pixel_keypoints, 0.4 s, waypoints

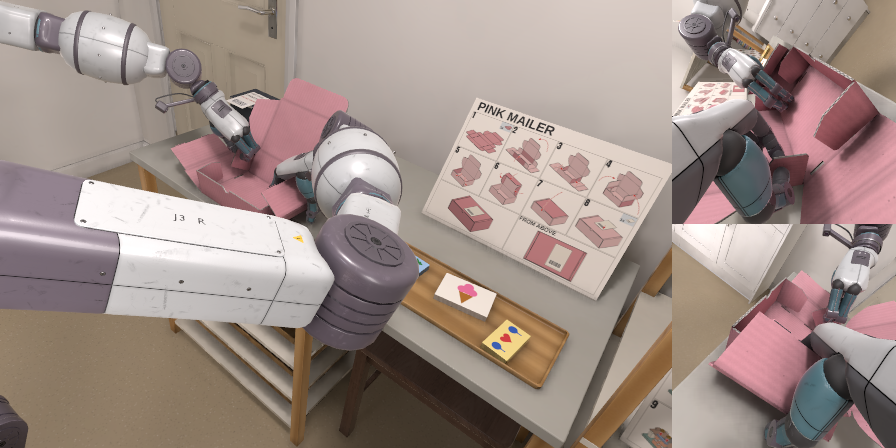R -94 -37 1061, -5 77 64, -78 -43 46, 69, tips 21 13 153, 30 102 155, 6 102 154. L -236 -173 1173, 23 60 76, -75 -39 54, 0, tips 24 -45 133, 28 -64 135, 8 -54 91. Base. Camera 641, 9 -79 -60

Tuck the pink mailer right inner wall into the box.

R457417509474494504445470509t500500500i501509500m500500500 L375370490401406497406410497t503484491i503516490m500500494
